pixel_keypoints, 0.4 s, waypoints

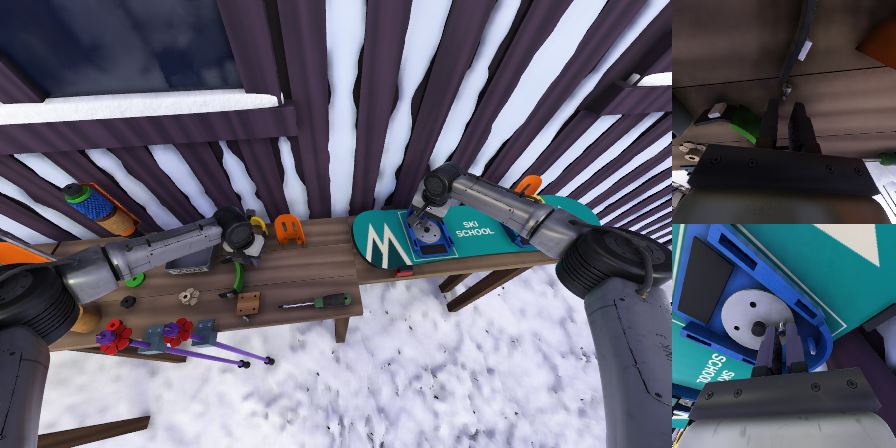R 275 -13 722, -1 58 81, -83 -46 31, 10. L -254 103 694, 0 58 82, 98 15 -10, 16. Base. Head -6 55. Camera 659, 0 -57 -82

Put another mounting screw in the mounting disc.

R598454501588495503581490499 L406523525424555521413552521 B500499500
